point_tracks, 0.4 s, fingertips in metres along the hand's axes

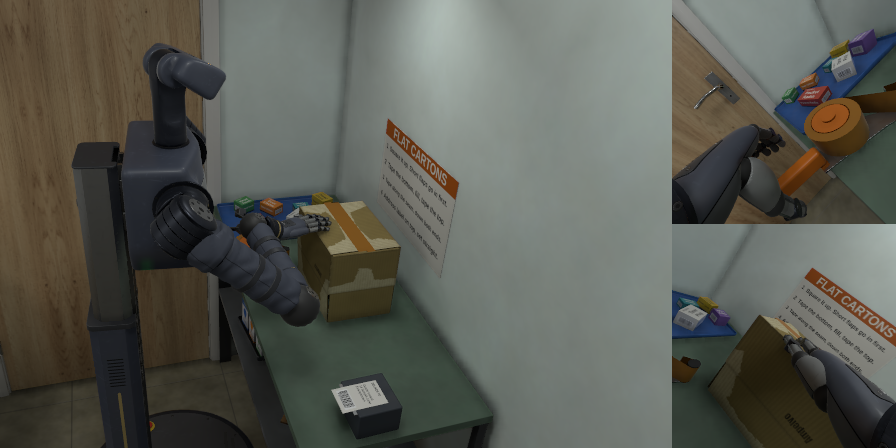R -105 62 1833, 25 65 71, 70 -63 33, 31, tips 56 104 74, 27 144 96, 5 155 101, -18 146 97, -40 122 85. L -377 70 1988, -8 70 71, 4 71 -70, 81, tips 15 1 125, 21 -95 125, 4 -95 126, -12 -96 122, -28 -96 107. Base. Camera 1153, 8 -86 -50
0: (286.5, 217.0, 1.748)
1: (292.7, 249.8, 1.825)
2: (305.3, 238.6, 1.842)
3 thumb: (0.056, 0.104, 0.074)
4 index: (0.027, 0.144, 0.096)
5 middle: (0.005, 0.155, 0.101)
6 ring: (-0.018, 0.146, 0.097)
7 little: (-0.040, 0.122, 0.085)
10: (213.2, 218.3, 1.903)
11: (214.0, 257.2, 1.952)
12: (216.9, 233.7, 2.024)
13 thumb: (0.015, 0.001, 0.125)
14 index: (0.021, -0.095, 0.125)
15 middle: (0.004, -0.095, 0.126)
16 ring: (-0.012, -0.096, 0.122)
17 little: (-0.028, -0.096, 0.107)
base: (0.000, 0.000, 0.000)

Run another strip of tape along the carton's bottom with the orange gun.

0: (287.5, 218.5, 1.752)
1: (294.4, 250.3, 1.830)
2: (303.2, 243.0, 1.843)
3 thumb: (0.057, 0.104, 0.074)
4 index: (0.027, 0.137, 0.103)
5 middle: (0.004, 0.148, 0.108)
6 ring: (-0.018, 0.140, 0.102)
7 little: (-0.040, 0.119, 0.089)
10: (214.2, 224.7, 1.924)
11: (215.2, 260.4, 1.981)
12: (217.4, 242.0, 2.037)
13 thumb: (0.015, -0.010, 0.125)
14 index: (0.021, -0.082, 0.126)
15 middle: (0.004, -0.083, 0.126)
16 ring: (-0.012, -0.084, 0.122)
17 little: (-0.028, -0.085, 0.109)
